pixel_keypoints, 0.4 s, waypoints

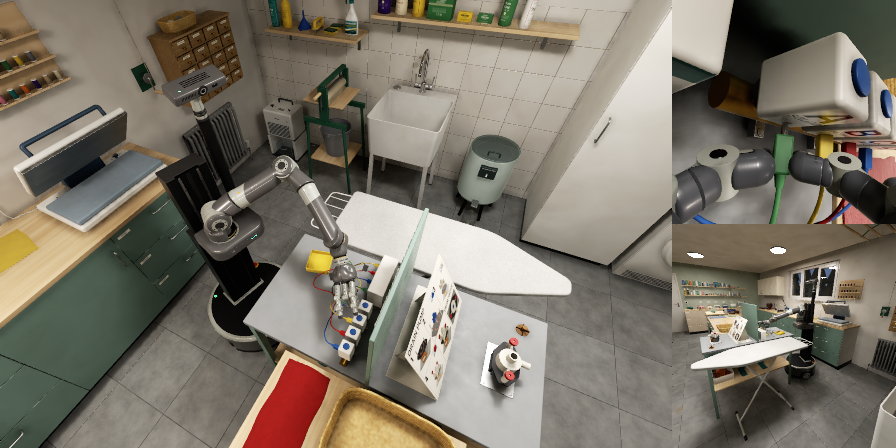R 70 333 1268, 26 96 -9, -29 -2 -96, 8, tips 0 -18 157, 30 93 177, 0 13 160, -30 94 177. Base. Camera 2134, -4 -66 -75

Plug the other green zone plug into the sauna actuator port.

R510579498517622494516623503t500508496i500501499m500487493r500500500 B500500500
